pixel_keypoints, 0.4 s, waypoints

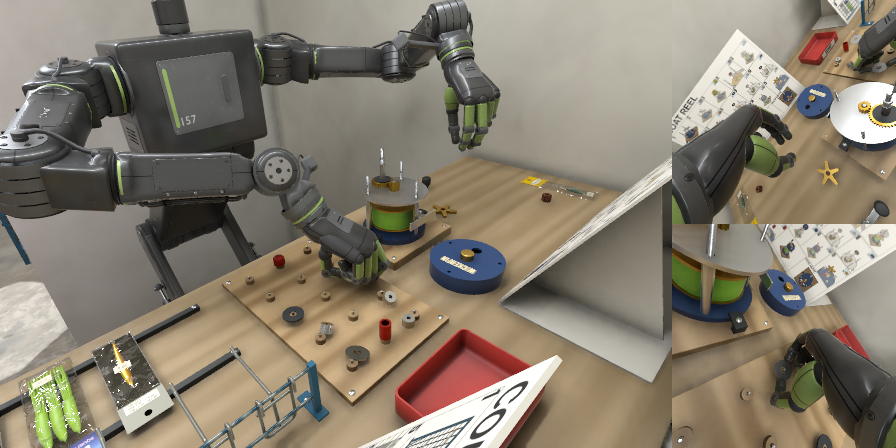R 30 94 639, 7 87 49, 97 5 -24, 17, tips 17 23 107, 18 66 108, 6 44 74, -10 40 66, -21 39 59. L 234 -157 725, 7 86 50, -29 -46 84, 20, tips 15 -29 124, 24 -64 125, 6 -64 125, -10 -40 66, -21 -39 60. Base. Camera 408, -7 -87 -49

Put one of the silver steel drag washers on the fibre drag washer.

R514484496508578496527581498t500504499i500496498m500500497r500500497l500500497 L631272502617369505631379498t499500500i500500500m500500500r500500499l500500500 B500500500
